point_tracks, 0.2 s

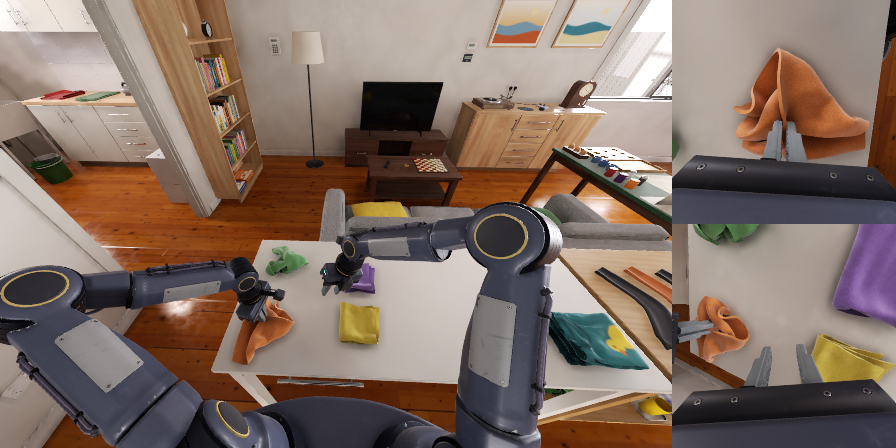R -17 209 705, -34 70 63, 90 4 44, 32. L -236 295 720, 3 75 66, -24 65 -72, 5. Base. Camera 1596, 0 -75 -66
0: (343.8, 267.7, 0.629)
1: (322.1, 290.3, 0.693)
2: (337.1, 288.8, 0.716)
10: (251.5, 294.8, 0.641)
11: (259.9, 318.6, 0.711)
12: (263.6, 311.2, 0.730)
base: (0.000, 0.000, 0.000)

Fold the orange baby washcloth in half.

0: (343.7, 267.7, 0.629)
1: (322.1, 290.2, 0.693)
2: (337.1, 288.8, 0.716)
10: (250.9, 295.8, 0.639)
11: (259.3, 319.6, 0.709)
12: (263.2, 311.9, 0.728)
